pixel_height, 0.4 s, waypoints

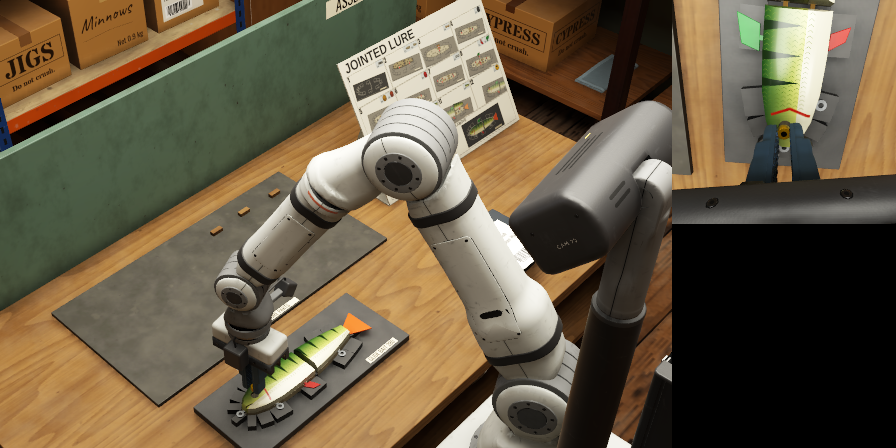R -127 1239 1041, 1 100 0, 83 -1 -55, 10. Base. Camera 1312, 0 66 75, 100 0 0

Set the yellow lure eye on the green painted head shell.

R253385064500500500498 B500500500
